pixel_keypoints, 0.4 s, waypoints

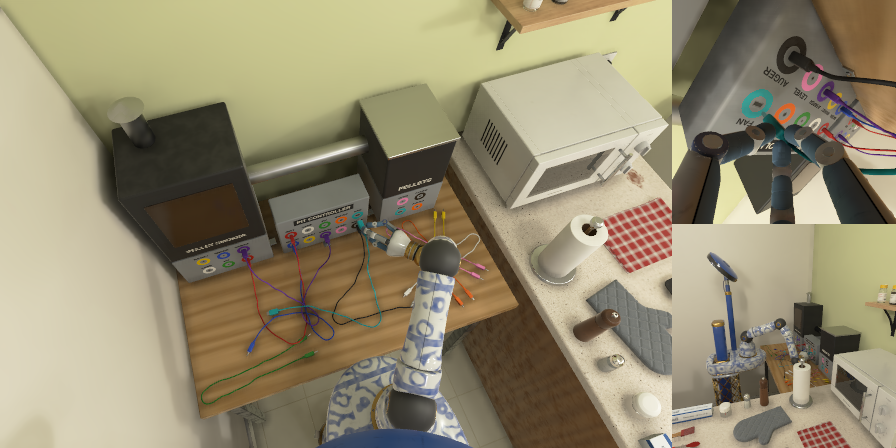R 102 21 1382, -84 -38 38, -50 81 -31, 9, tips 0 -17 146, 8 5 151, -10 3 149. Base. Camera 1335, -1 -49 -87

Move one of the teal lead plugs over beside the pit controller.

R562526490532504498530510502t500500500i489495495m508502497 B500500500
